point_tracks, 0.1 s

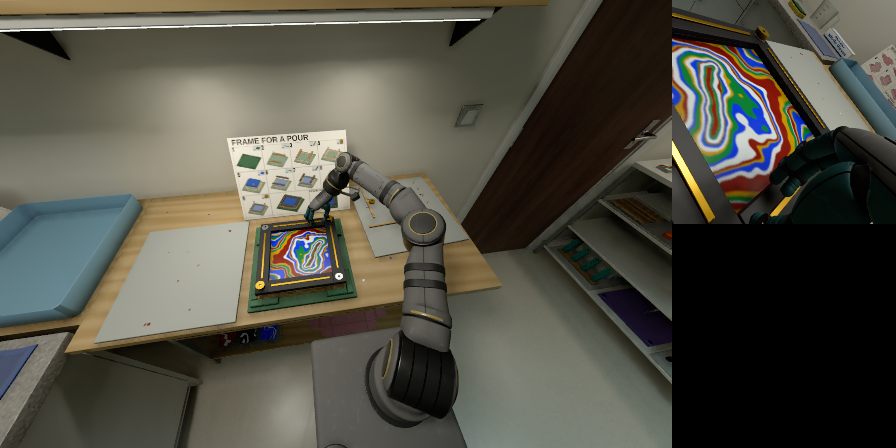R -59 -14 781, -3 67 74, -91 29 -30, 27, tips 16 23 104, 20 62 106, 5 62 105. Base. Head -9 49. Camera 653, 0 -66 -75
0: (317.2, 192.3, 0.692)
1: (324.3, 217.1, 0.788)
2: (311.9, 220.9, 0.773)
3: (0.016, 0.023, 0.104)
4: (0.020, 0.062, 0.106)
5: (0.005, 0.062, 0.105)
base: (0.000, 0.000, 0.000)
head: (-0.150, 0.850)

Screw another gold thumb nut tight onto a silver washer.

0: (319.4, 188.9, 0.705)
1: (326.2, 213.7, 0.801)
2: (313.8, 217.4, 0.787)
3: (0.010, 0.022, 0.104)
5: (0.005, 0.061, 0.105)
head: (-0.149, 0.848)
